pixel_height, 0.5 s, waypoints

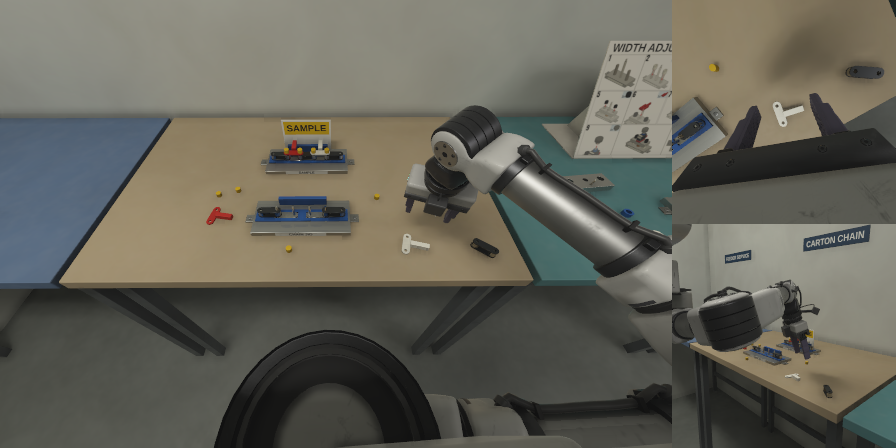R 192 414 364, 11 95 28, 93 0 -36, 68. Camera 509, 0 78 62, 100 0 0

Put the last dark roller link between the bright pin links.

R491230076502529498500
